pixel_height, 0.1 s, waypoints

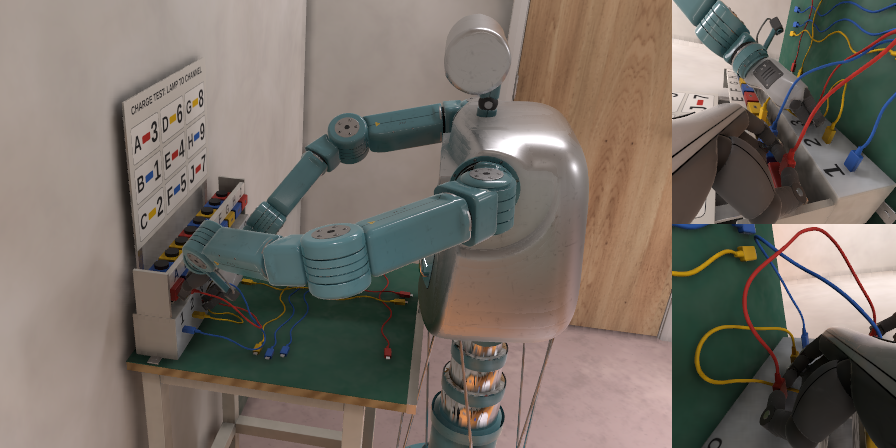R -246 795 1226, -64 77 8, -11 2 -99, 4, tips 21 34 106, 18 59 107, 7 46 63. L -265 701 1120, -55 82 12, -21 0 -98, 3, tips 20 -34 106, 19 -59 107, 6 -45 63. Base. Camera 847, 2 43 90, 100 -5 0

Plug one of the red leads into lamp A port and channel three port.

R202301051500500500496t499518490i504484490m500499500 L181290145501500500497t500483491i502515491m500500500 B500500500
